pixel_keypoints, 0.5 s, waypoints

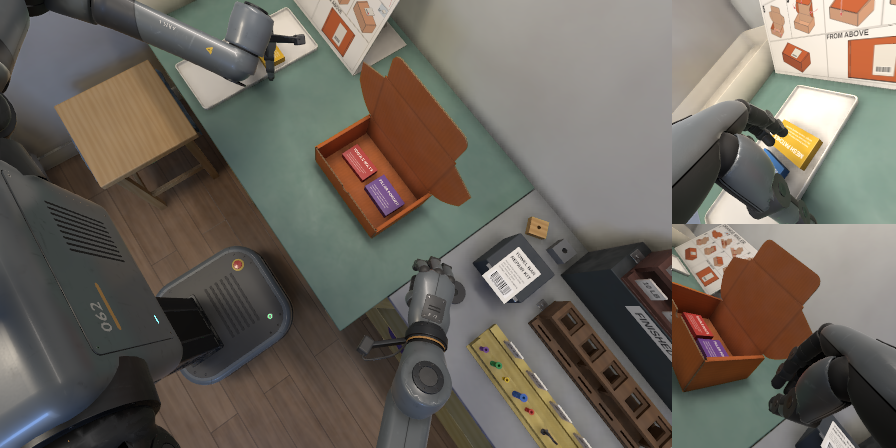R 160 98 655, 10 -16 98, 34 -92 -18, 7, tips 16 35 124, 24 58 125, 6 58 125, -14 59 121. L -165 -411 821, -6 23 97, 16 96 -22, 90, tips 17 7 124, 28 -100 125, 6 -100 125, -17 -100 121. Base. Camera 1595, 6 -23 -97

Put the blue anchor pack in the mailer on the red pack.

R591608500577585501584563499t500500500i500500499m500500500r500500500 L391163559412247557393202546t500500500i500500500m500500500r500500500 B500500500
